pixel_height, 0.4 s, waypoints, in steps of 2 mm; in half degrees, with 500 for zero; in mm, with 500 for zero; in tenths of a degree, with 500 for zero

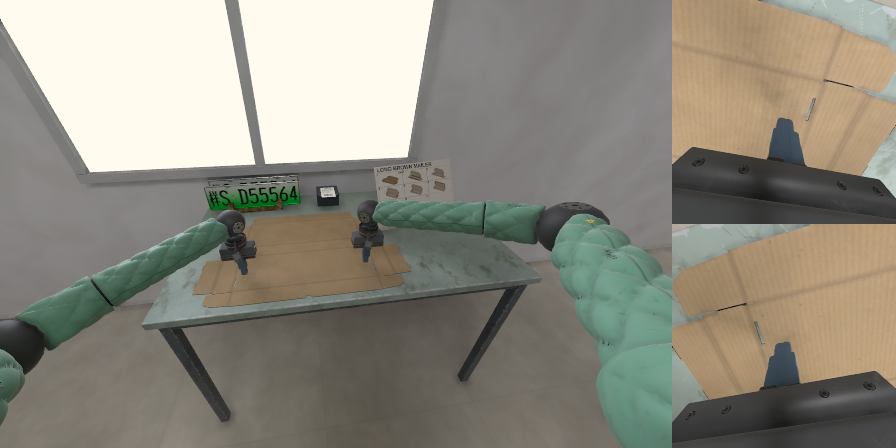R 116 639 717, -1 100 -1, -99 -1 -14, 0. L -336 640 651, 0 100 0, -99 0 -15, 0. Base. Camera 1536, 0 55 83, 100 0 0

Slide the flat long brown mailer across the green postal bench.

R364262436502501499500 L245274436500501500501 B500501500
